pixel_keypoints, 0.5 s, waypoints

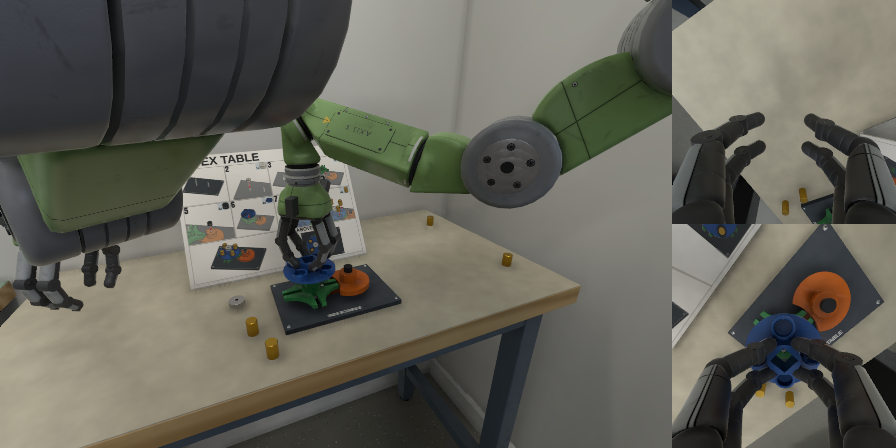R -52 66 588, 3 93 38, 92 12 -38, 15, tips 19 -15 146, 18 16 146, -18 17 146, -18 -16 146. L -395 103 482, 3 93 37, 14 -37 92, 43, tips 18 30 146, 18 -30 146, -18 -30 146, -18 30 146. Base. Camera 1183, -3 -93 -37

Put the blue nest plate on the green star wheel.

R469479517469564510478568519t499512495i502482493m502481492r502521491 L219490500265580504226616495i500500501m500500501r500500501 B501500500
